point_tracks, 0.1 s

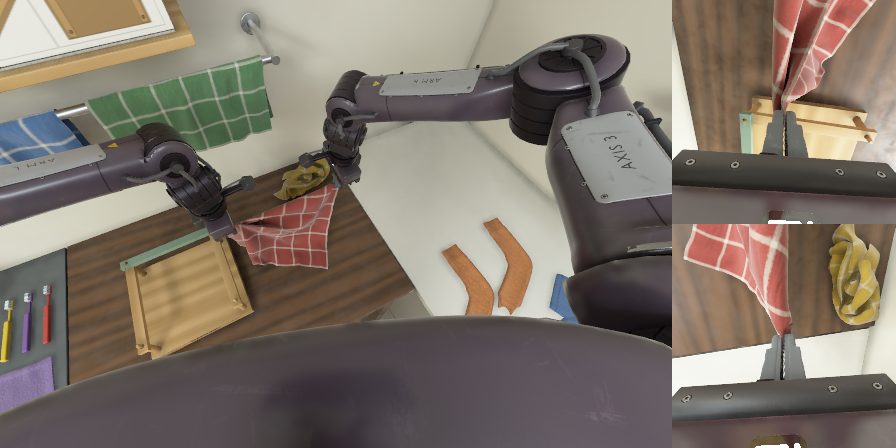R 5 -113 735, -7 35 94, -45 -85 28, 2. L -262 9 667, -7 36 93, 45 84 -29, 2. Base. Head -8 60. Camera 1557, 0 -49 -87
0: (341.2, 155.0, 0.622)
1: (338.8, 184.1, 0.732)
2: (335.1, 177.6, 0.738)
10: (210.6, 206.5, 0.556)
11: (229.4, 230.7, 0.664)
12: (226.3, 223.0, 0.670)
base: (0.000, 0.000, 0.000)
head: (-0.138, 1.049)

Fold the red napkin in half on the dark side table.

0: (341.4, 155.1, 0.624)
1: (338.8, 184.3, 0.733)
2: (335.0, 177.4, 0.740)
10: (210.7, 206.9, 0.557)
11: (229.5, 231.2, 0.666)
12: (226.3, 223.3, 0.672)
